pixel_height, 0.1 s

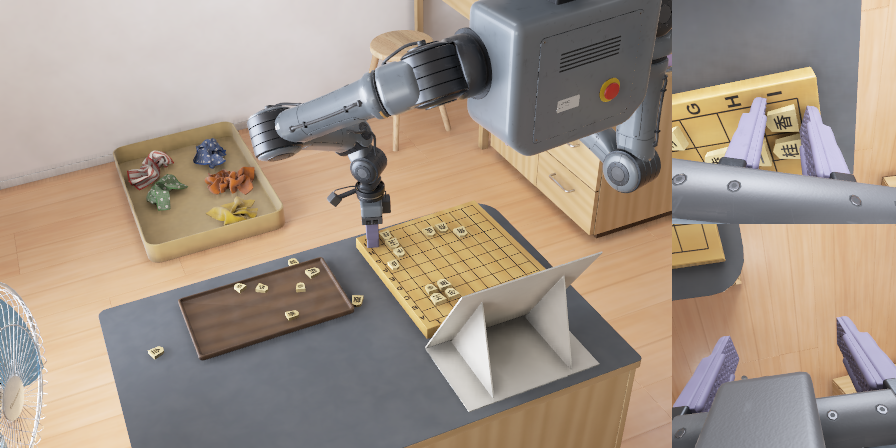R 342 1112 1888, -30 95 13, -41 -25 88, 94. L 5 1263 1657, 0 100 0, -3 0 100, 33. Base. Camera 1305, -4 59 81, 100 7 0

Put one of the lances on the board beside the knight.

R500126194 L372236043500500500511 B500500500
